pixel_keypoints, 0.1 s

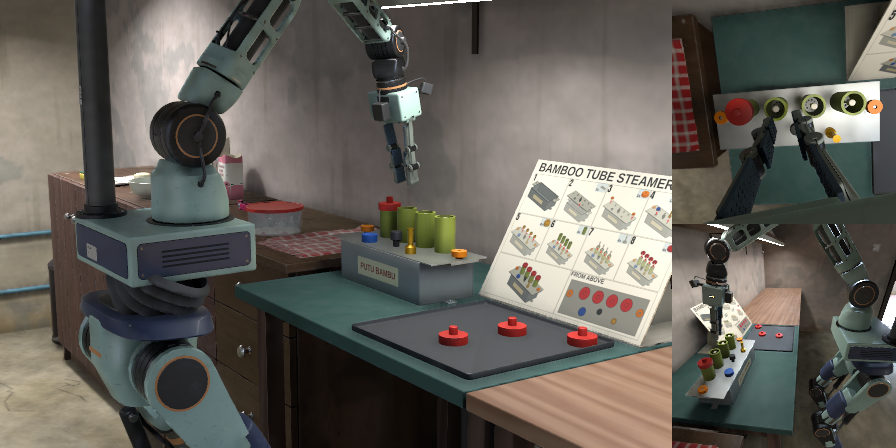R 148 -108 2107, 17 94 31, 65 13 -75, 26. Base. Camera 1283, -1 -98 -17

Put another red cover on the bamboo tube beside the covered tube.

R570354478571436478586438478 B500500500
